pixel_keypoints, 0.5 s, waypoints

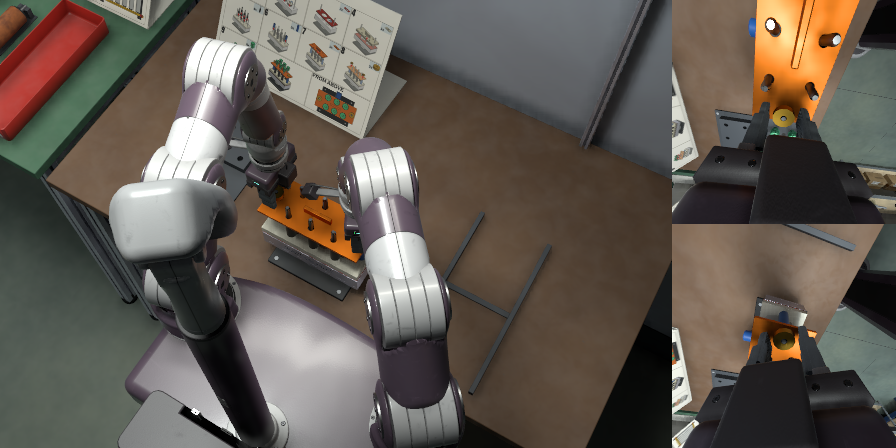R 45 22 1555, 3 46 89, -8 89 -46, 40. L -114 -62 1603, 3 46 89, -51 77 -38, 40. Base. Camera 1573, -3 -46 -89

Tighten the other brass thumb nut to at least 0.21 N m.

R523470500509505496537527504 L433402500447467500432434501
